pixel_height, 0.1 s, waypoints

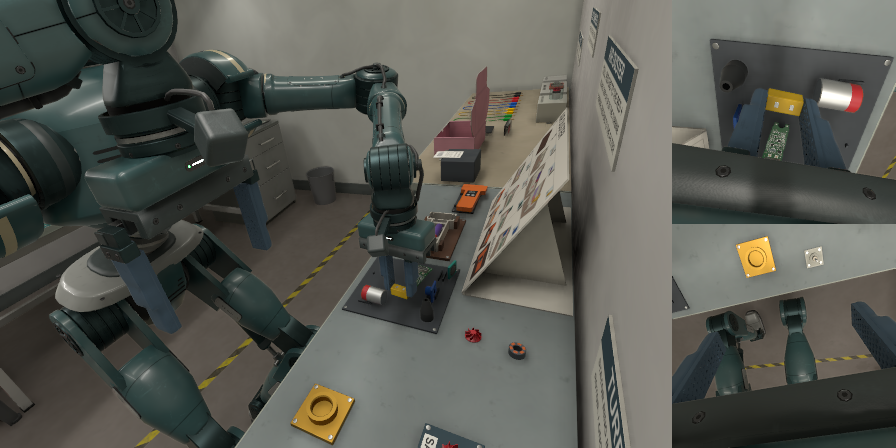R -138 178 265, 0 100 0, -48 0 -88, 110. L 46 392 473, 0 100 0, -81 0 59, 30. Base. Camera 445, -8 48 87, 99 16 0

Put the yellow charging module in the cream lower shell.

R217270267 L406255082501501500497 B500500500
